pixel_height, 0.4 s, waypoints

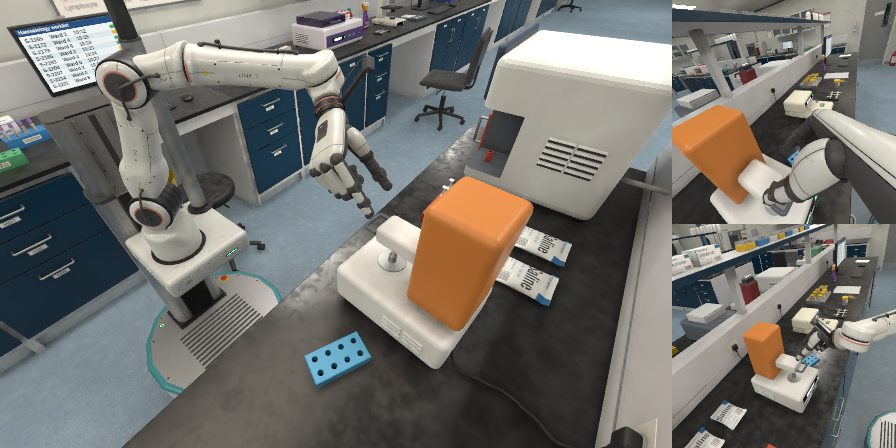R 72 395 509, 62 72 -32, -47 1 -88, 49, tips 22 18 181, 20 115 183, 9 62 101, -14 59 88, -30 55 80. Camera 703, -2 68 73, 100 2 0

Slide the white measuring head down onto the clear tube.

R350176340500500500550t500466494i501533494m500500504r500499504l500499504
